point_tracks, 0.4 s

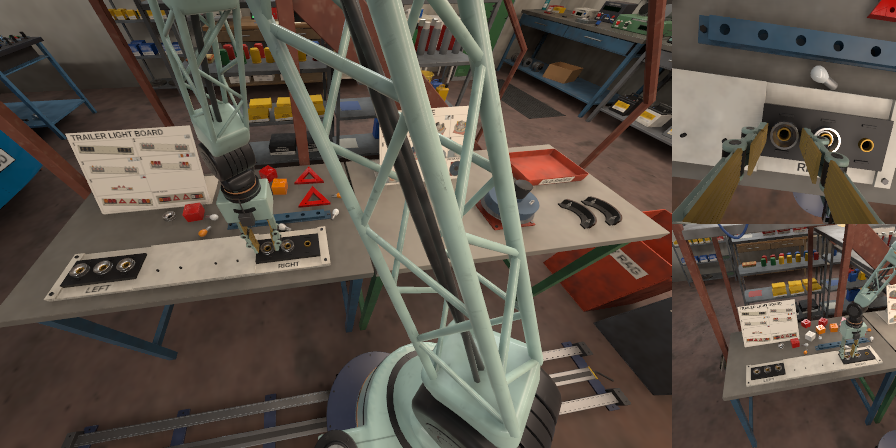R -233 67 743, 0 63 77, 99 -11 9, 54. Base. Camera 675, 0 -63 -77
0: (254.8, 219.9, 0.650)
1: (253.3, 244.5, 0.740)
2: (276.0, 241.9, 0.747)
base: (0.000, 0.000, 0.000)

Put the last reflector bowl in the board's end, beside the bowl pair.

0: (236.9, 205.6, 0.627)
1: (237.7, 232.8, 0.716)
2: (261.3, 230.2, 0.723)
